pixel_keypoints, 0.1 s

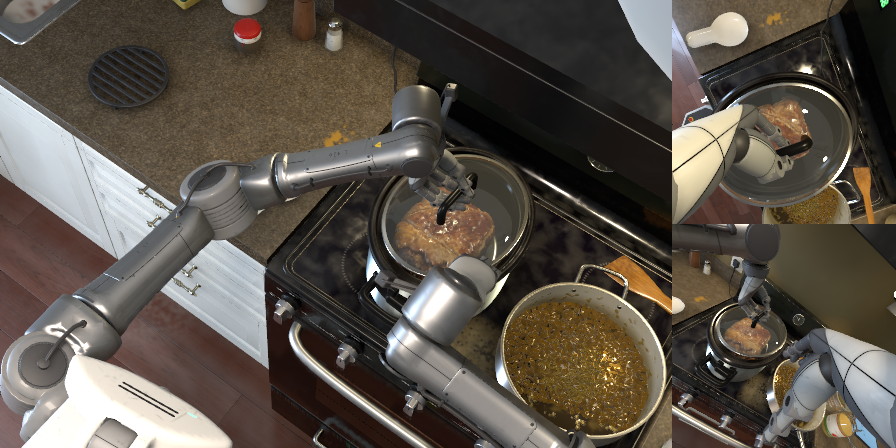R 173 121 1264, -5 51 86, 59 -68 44, 104, tips 9 -10 133, 25 112 135, 7 113 135, -11 113 131. L 229 -53 1483, 76 53 37, 53 -18 -83, 0, tips 18 -46 132, 24 -57 135, 4 -47 131, -12 -50 129. Camera 1487, 5 -51 -86

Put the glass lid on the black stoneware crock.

R628563499591664500634575499 L579403505631458505623460505t492476488i496522490m502505496r501503499
